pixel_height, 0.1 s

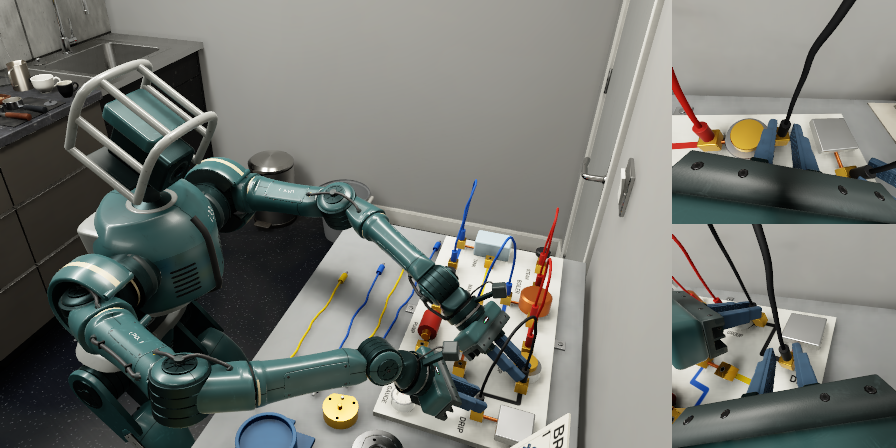R 226 784 655, 81 57 12, 14 0 -99, 24. L 321 785 720, 67 54 -51, -60 0 -80, 20. Base. Camera 844, -1 54 84, 100 2 0

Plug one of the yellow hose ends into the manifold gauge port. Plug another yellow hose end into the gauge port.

R470396065497497504500 L515364064505503502500 B500500500
